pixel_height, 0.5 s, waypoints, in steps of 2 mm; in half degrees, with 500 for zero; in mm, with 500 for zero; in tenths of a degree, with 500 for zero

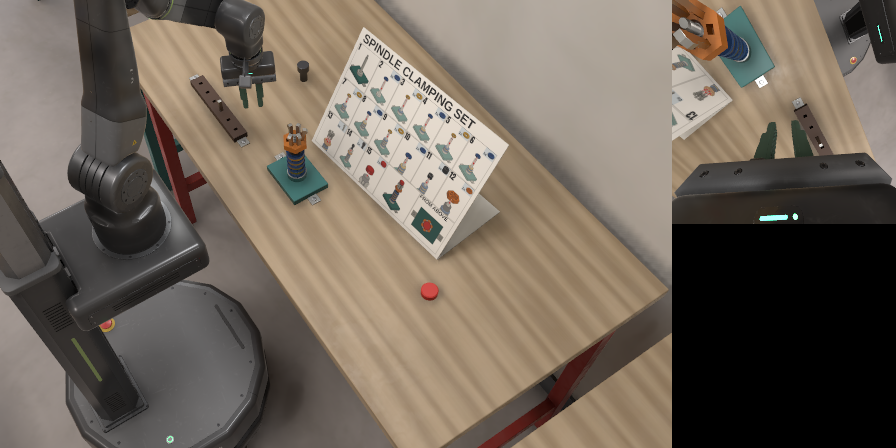R -186 1261 1156, 1 100 -2, -99 0 -15, 21. Base. Camera 2249, 0 83 55, 100 0 0

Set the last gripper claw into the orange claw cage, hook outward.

R217089466502451501504 B500500500
